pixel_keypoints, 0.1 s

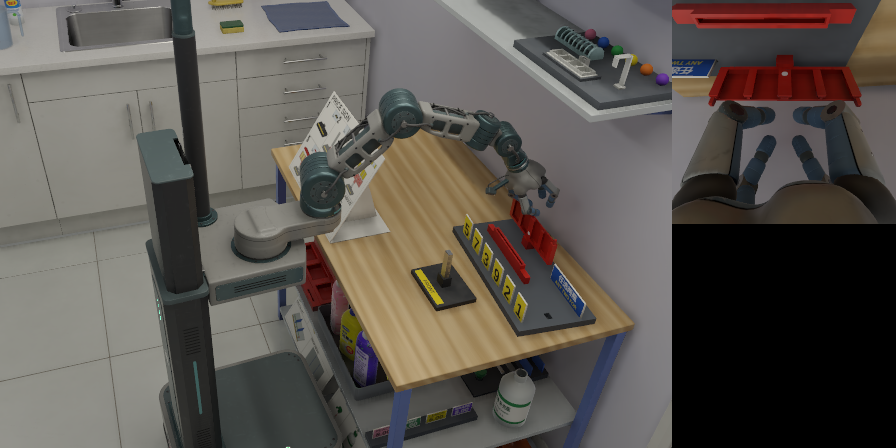R 560 -60 1925, 51 60 62, 41 -80 43, 40, tips 0 -29 158, 30 0 158, 0 30 158, -29 0 157. Base. Camera 2093, 4 -79 -61

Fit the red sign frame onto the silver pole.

R686427502697480503702459501t500500500i500500500m500500500r500500500 B500500500
